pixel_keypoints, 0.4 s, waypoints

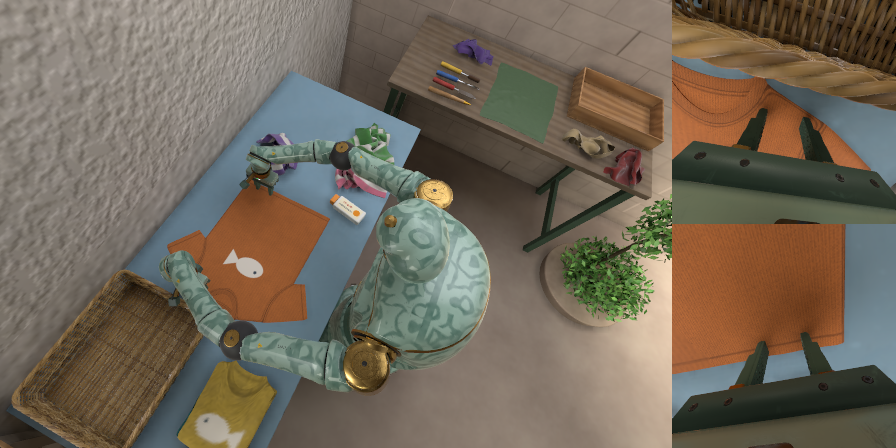R -283 -138 1289, -11 42 90, -90 -43 9, 46. L -467 206 1099, -12 42 90, -90 -43 8, 46. Base. Camera 1148, 12 -42 -90

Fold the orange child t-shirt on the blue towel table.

R425422503 L351575503 B500500500
